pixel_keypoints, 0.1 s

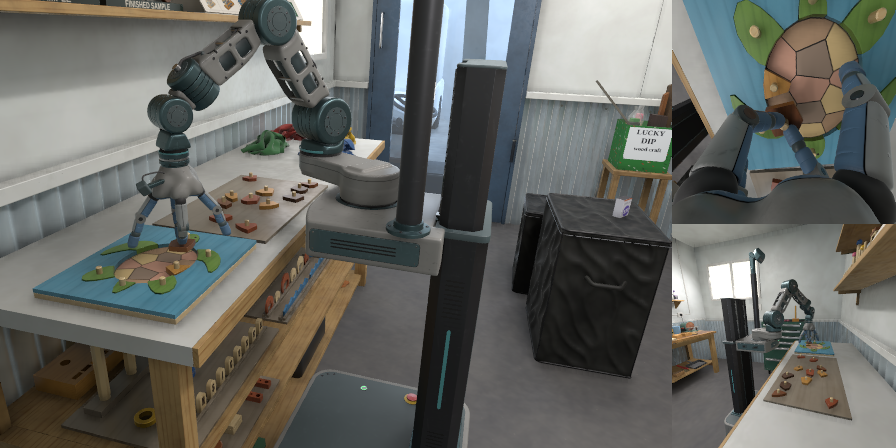R -335 25 1081, -3 93 37, -40 -35 85, 5, tips 0 -12 155, 98 0 156, 0 12 156, -97 0 156. Base. Camera 1309, 3 -93 -36

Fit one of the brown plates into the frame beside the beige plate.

R341446504346528505346522500t500519488i500500500m500470479r500500500
